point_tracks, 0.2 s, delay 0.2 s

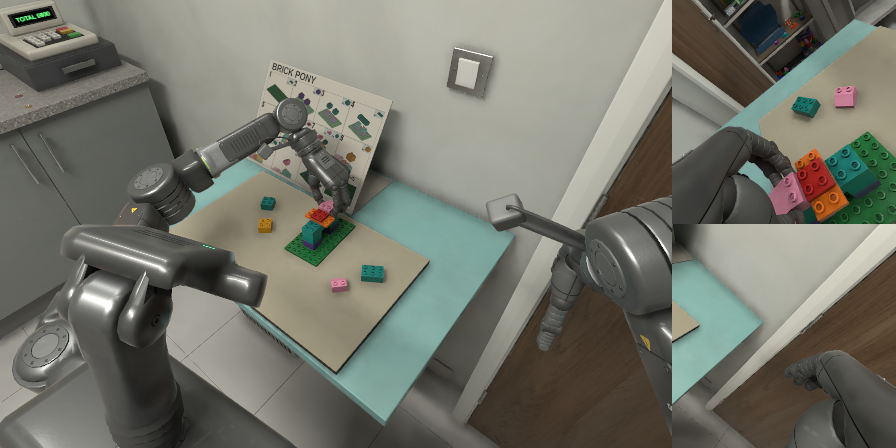R 263 93 458, 1 72 69, 53 -59 61, 96, tips 15 -12 123, 21 106 124, 4 106 125, -13 107 122, -28 104 102. L -15 -40 894, 5 72 69, -80 -38 46, 26, tips 15 -24 124, 24 -65 125, 6 -65 124, -10 -43 56, -22 -42 51. Base. Camera 681, -1 -72 -69
0: (601.3, 228.7, 0.375)
1: (545.0, 337.6, 0.423)
2: (562.3, 268.2, 0.494)
3: (0.015, -0.012, 0.123)
4: (0.021, 0.106, 0.124)
5: (0.004, 0.106, 0.125)
6: (-0.013, 0.107, 0.122)
7: (-0.028, 0.104, 0.102)
10: (324.9, 163.3, 0.812)
11: (320.7, 202.4, 0.905)
12: (336.3, 209.6, 0.884)
13: (0.015, -0.024, 0.124)
14: (0.024, -0.065, 0.125)
15: (0.006, -0.065, 0.124)
16: (-0.010, -0.043, 0.056)
17: (-0.022, -0.042, 0.051)
base: (0.000, 0.000, 0.000)

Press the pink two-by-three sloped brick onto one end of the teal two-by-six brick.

0: (601.3, 228.0, 0.376)
1: (544.9, 336.9, 0.423)
2: (562.2, 267.7, 0.494)
10: (324.2, 156.4, 0.801)
11: (319.0, 196.4, 0.895)
12: (336.5, 204.3, 0.871)
13: (0.015, -0.021, 0.124)
14: (0.024, -0.068, 0.125)
15: (0.006, -0.068, 0.125)
16: (-0.010, -0.042, 0.056)
17: (-0.021, -0.042, 0.051)
